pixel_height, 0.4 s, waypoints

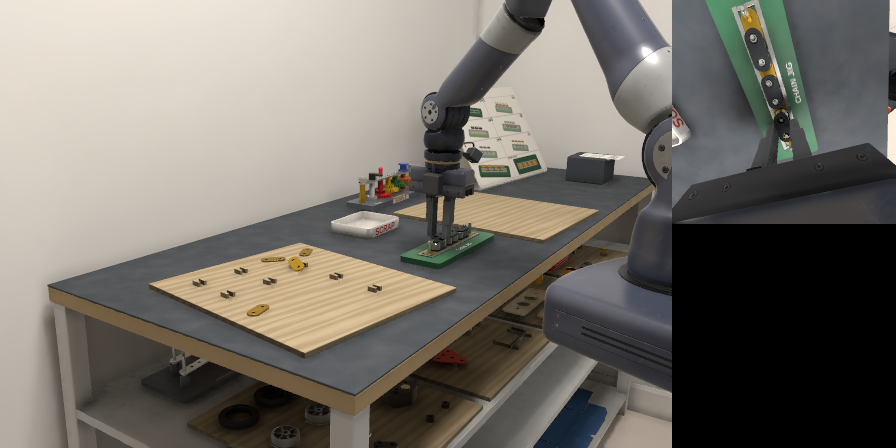R 196 330 1224, 0 100 0, 81 0 -59, 19. Base. Camera 381, 0 25 97, 100 -1 0

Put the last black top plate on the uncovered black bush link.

R438233045500500500481 B500500500
